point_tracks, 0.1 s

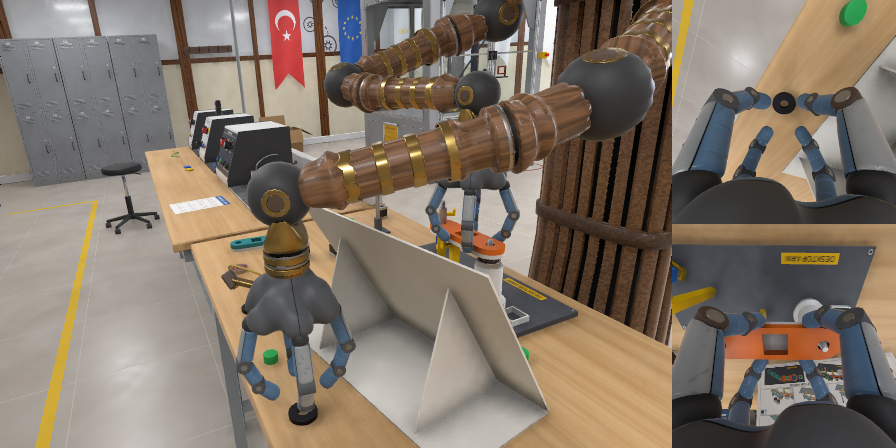R 277 24 943, 5 94 34, -35 34 -87, 79, tips 0 -50 179, 49 -1 179, -1 49 178, -50 0 179. L -53 229 664, 6 94 33, -24 -31 92, 58, tips 0 39 179, 39 0 179, 0 -38 179, -39 0 179. Base. Camera 491, -6 -94 -33
0: (472.2, 177.9, 0.902)
1: (471.6, 226.2, 0.987)
2: (467.1, 243.6, 0.900)
3: (0.000, -0.050, 0.179)
4: (0.049, -0.001, 0.179)
5: (-0.001, 0.049, 0.178)
6: (-0.050, 0.000, 0.179)
10: (290.9, 308.2, 0.624)
11: (294.3, 365.3, 0.700)
12: (303.5, 398.8, 0.628)
13: (0.000, 0.039, 0.179)
14: (0.039, 0.000, 0.179)
15: (0.000, -0.038, 0.179)
16: (-0.039, 0.000, 0.179)
base: (0.000, 0.000, 0.000)

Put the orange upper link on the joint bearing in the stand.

0: (472.3, 180.4, 0.904)
1: (471.3, 229.6, 0.982)
2: (467.5, 244.5, 0.908)
3: (-0.001, -0.042, 0.177)
4: (0.040, 0.004, 0.176)
5: (0.005, 0.040, 0.175)
6: (-0.039, -0.006, 0.175)
10: (290.9, 308.2, 0.624)
11: (294.3, 365.3, 0.700)
12: (303.5, 398.7, 0.628)
14: (0.039, 0.000, 0.178)
15: (0.000, -0.039, 0.179)
16: (-0.039, 0.000, 0.178)
